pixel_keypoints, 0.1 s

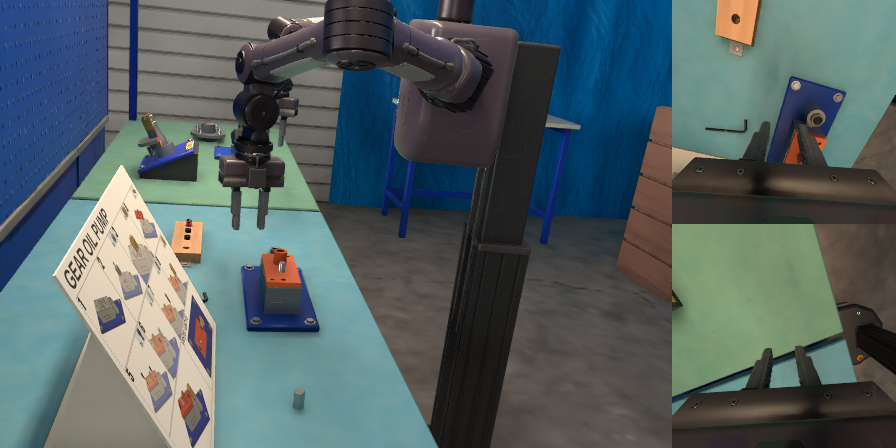R -169 -225 1764, -11 95 31, 98 15 -10, 29. L -162 -3 1206, -10 95 30, 93 -2 36, 36. Base. Camera 1343, 11 -95 -30

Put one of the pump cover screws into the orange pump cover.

R441308500 L396399538404489537382490537 B500500500
